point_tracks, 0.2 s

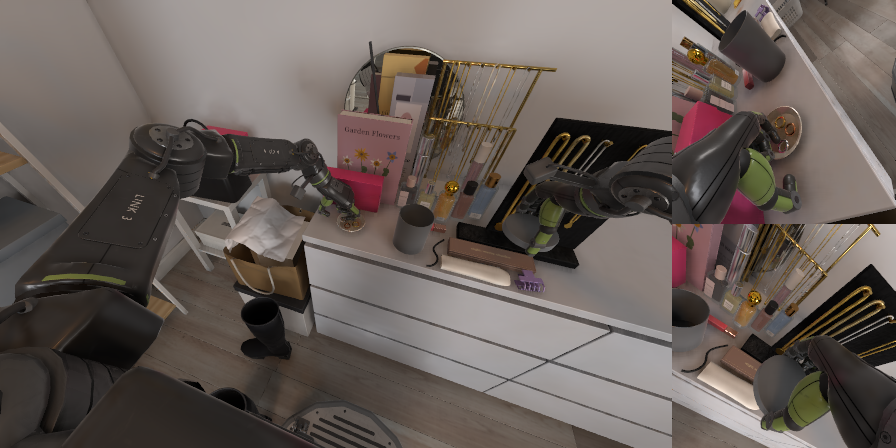R 365 12 467, 0 70 72, 32 -68 66, 82, tips 15 -1 125, 21 96 126, 3 97 125, -13 91 122, -27 91 109. L 5 -17 733, -6 61 79, -98 -20 8, 29, tips 16 -16 107, 16 -77 108, 6 -44 74, -10 -40 66, -21 -39 60. Camera 518, 0 -70 -72
0: (569.7, 177.0, 0.381)
1: (531.9, 249.4, 0.433)
2: (521.7, 211.9, 0.500)
3: (0.015, -0.001, 0.125)
4: (0.021, 0.096, 0.126)
5: (0.003, 0.097, 0.125)
6: (-0.013, 0.091, 0.122)
7: (-0.027, 0.091, 0.109)
10: (339.6, 188.4, 0.638)
11: (328.7, 215.8, 0.735)
12: (344.8, 219.0, 0.731)
13: (0.016, -0.016, 0.107)
14: (0.016, -0.077, 0.108)
15: (0.006, -0.044, 0.074)
16: (-0.010, -0.040, 0.066)
17: (-0.021, -0.039, 0.060)

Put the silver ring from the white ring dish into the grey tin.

0: (569.6, 177.0, 0.381)
1: (531.0, 246.2, 0.438)
2: (522.3, 214.3, 0.496)
3: (0.015, 0.046, 0.119)
4: (0.020, 0.069, 0.125)
5: (0.004, 0.081, 0.125)
6: (-0.012, 0.084, 0.122)
7: (-0.027, 0.093, 0.108)
10: (338.9, 189.2, 0.636)
11: (327.2, 216.2, 0.733)
12: (343.3, 219.7, 0.730)
